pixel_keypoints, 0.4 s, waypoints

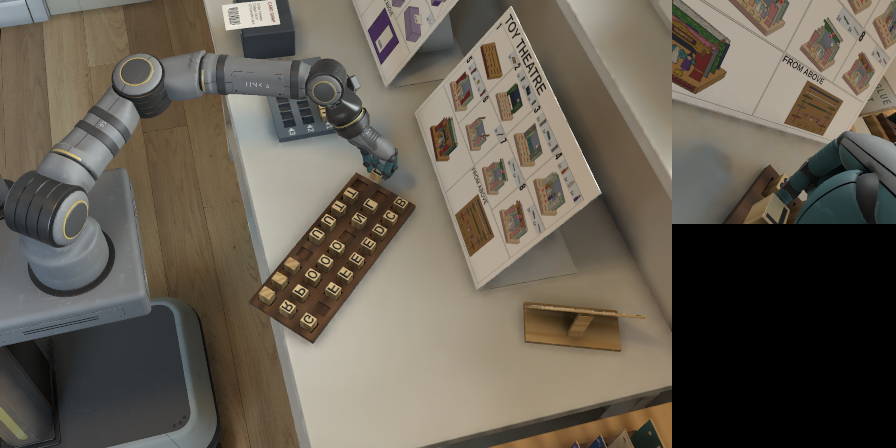R 77 -98 1485, -2 55 83, 86 44 -27, 8, tips 13 25 104, 13 55 105, 6 36 55. Base. Camera 1255, 3 -54 -84

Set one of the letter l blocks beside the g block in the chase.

R515287538511356531521358534t501510497i501490497m500500498 B500500500
